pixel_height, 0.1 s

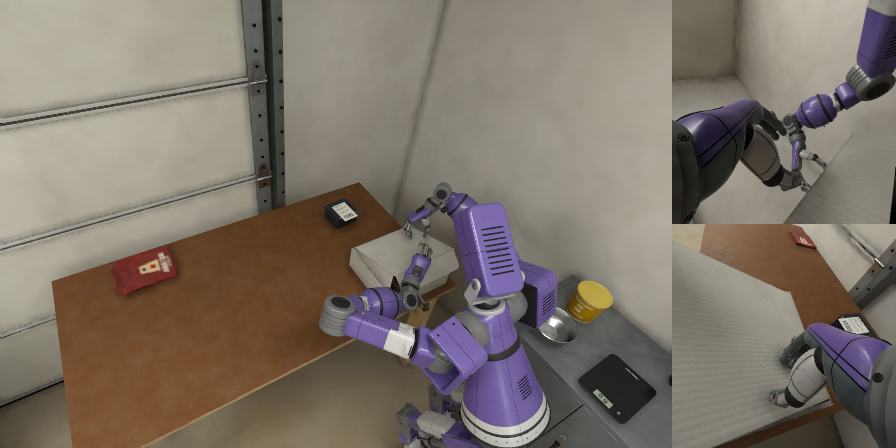R 449 1216 1191, 20 95 -23, -97 22 7, 45, tips 15 17 124, 21 78 126, 4 76 125, -12 76 122. L 410 1115 975, 22 44 87, -32 87 -37, 63, tips 15 -8 124, 21 -86 126, 4 -86 125, -13 -87 121. Base. Camera 1390, 5 70 71, 100 -8 0

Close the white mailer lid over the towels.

R417234174500500500501t500501501i500501500m500500500r500500500 L429259262500497498499t501500500i500500500m500500500r500500500 B500500500
